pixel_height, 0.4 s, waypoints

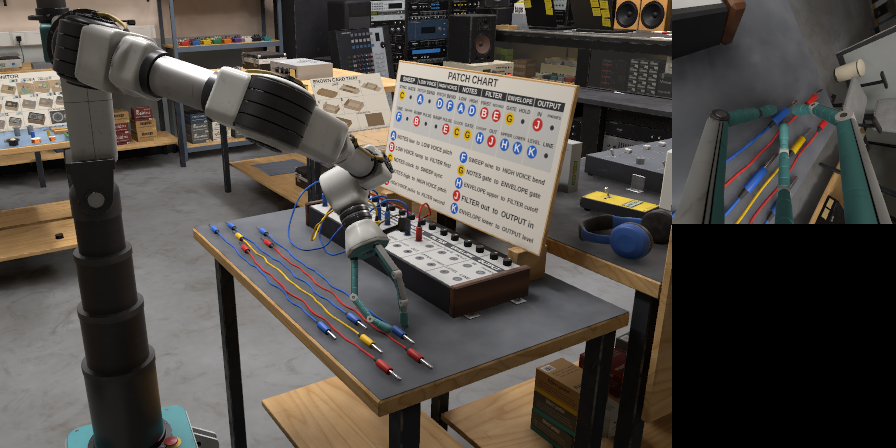R 101 583 1092, 33 73 -59, -57 -34 -74, 26, tips 0 -19 200, 17 10 199, -17 10 200. Base. Camera 607, -1 34 94, 100 2 0

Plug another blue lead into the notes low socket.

R398326015500500500499t500502500i499500500m501499500 B500500500
